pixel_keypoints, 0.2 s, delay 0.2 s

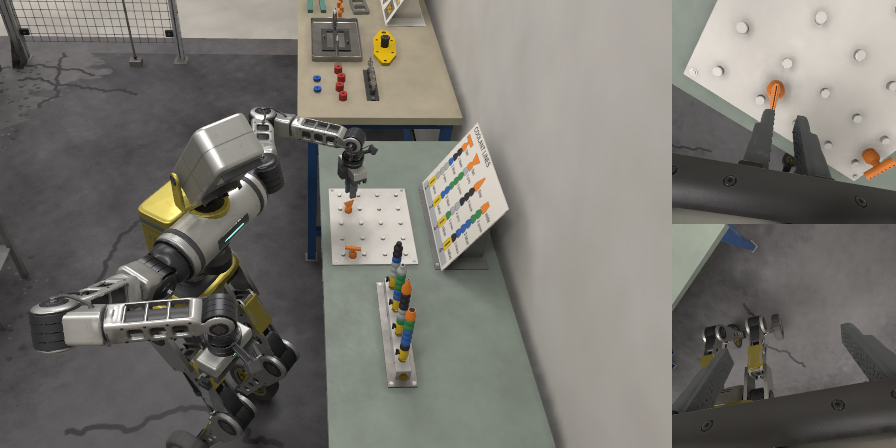R -215 311 1247, -3 72 70, -50 59 -63, 110. L 48 -105 2011, -4 71 70, 44 64 -63, 20. Base. Camera 2193, 3 -72 -70

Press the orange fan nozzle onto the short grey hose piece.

R388676500412693500373765500 L514414514515461514510450514 B500500500
